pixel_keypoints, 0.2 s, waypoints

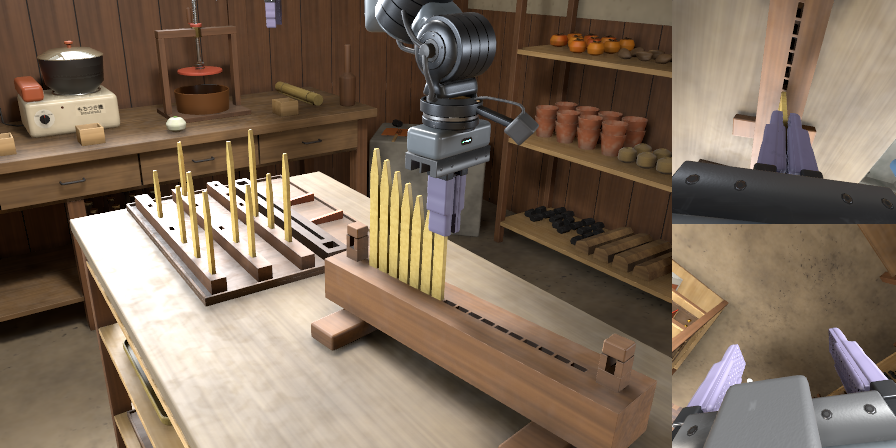R -192 -631 1976, 1 92 39, 9 -39 92, 94. L 134 -2 774, 1 92 39, -77 26 -59, 6. Base. Camera 1376, -1 -92 -39

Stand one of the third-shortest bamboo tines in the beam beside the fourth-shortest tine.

R436141500 L612364505601509507612503502 B500500500
